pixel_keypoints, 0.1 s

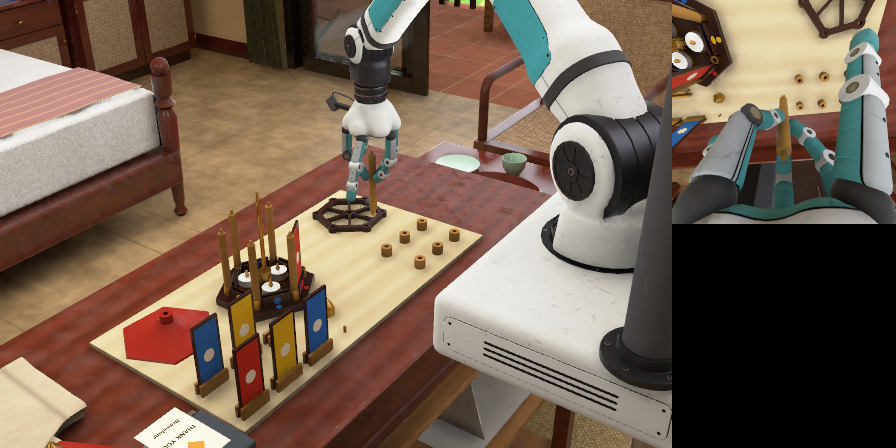R 69 -95 1540, 5 87 48, 99 3 -15, 7, tips 0 -12 146, 100 -32 140, 7 9 146, -7 9 146, -90 -29 145. Base. Camera 875, -4 -87 -49

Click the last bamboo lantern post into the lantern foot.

R509341486505430487517431487t500523483i500500500m487483485r513484486l499499500 B500500500
